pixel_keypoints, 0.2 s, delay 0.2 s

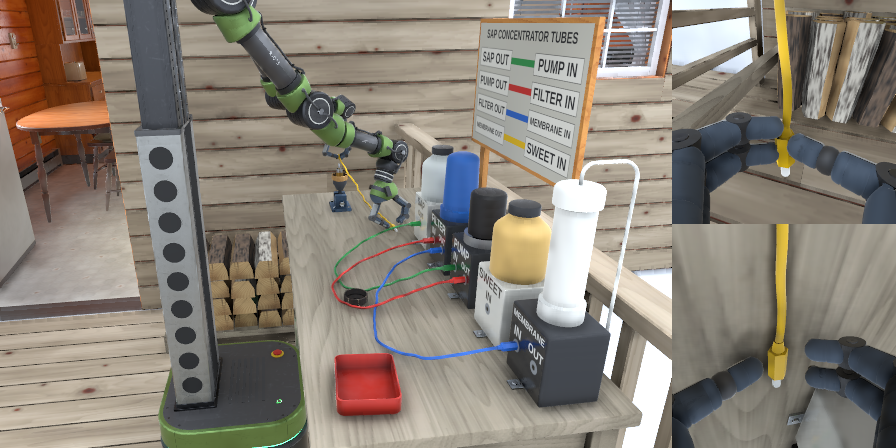R 185 5 1662, 32 93 19, 90 -36 24, 30, tips 0 -24 130, 12 23 130, -12 23 130. L 16 -282 2247, 24 78 58, -96 27 3, 4, tips 0 11 126, 12 -9 130, -12 -10 132. Base. Camera 621, -2 -93 -36

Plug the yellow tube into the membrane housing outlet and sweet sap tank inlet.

R546455503551511504562503503t500500500i500500500m500500500 L496365500501401500503400500t500485490i500514491m500516489 B500500500
